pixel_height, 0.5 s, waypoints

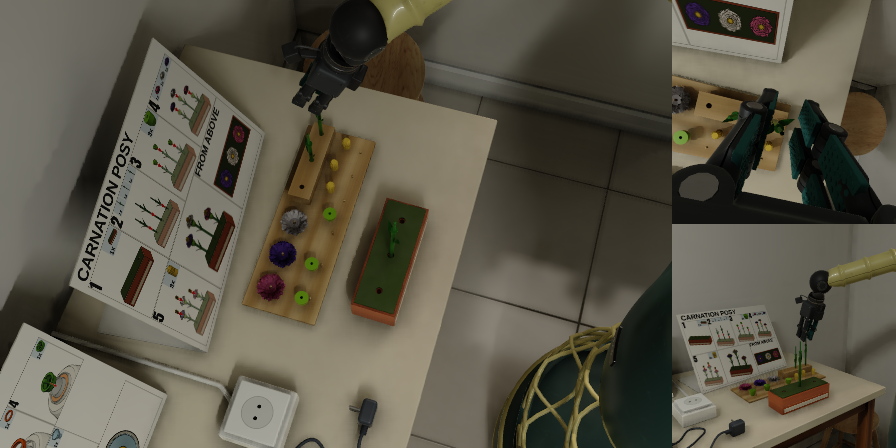R -92 1217 760, -35 93 13, 33 -1 94, 24. Base. Camera 1382, -4 92 40, 100 4 0

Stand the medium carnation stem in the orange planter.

R309096151500500500500 B500500500
